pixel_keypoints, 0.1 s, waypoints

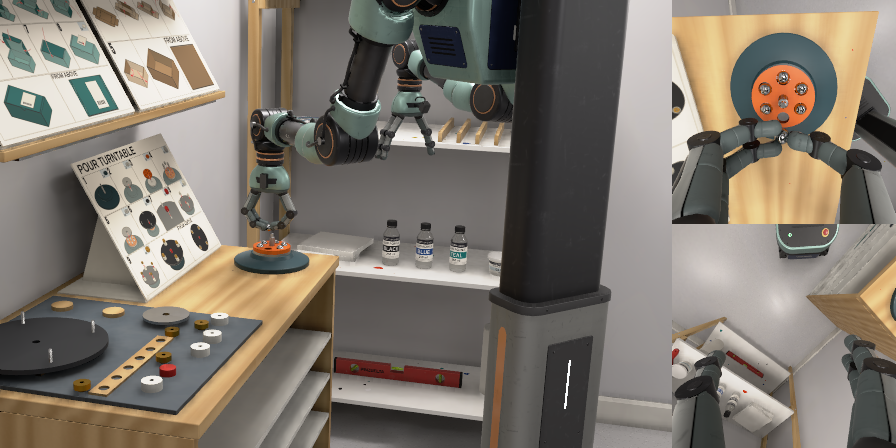R 172 -178 2207, -3 97 25, -86 10 -50, 126, tips 0 -75 146, 12 74 147, -12 74 147. L -148 13 1991, -4 97 25, 95 11 -28, 4, tips 0 12 129, 12 -11 131, -12 -9 130. Base. Camera 595, 3 -97 -25

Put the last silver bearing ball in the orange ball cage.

R571317500 L433437502436516502428515501t500496498i500505497m500502499 B499501500
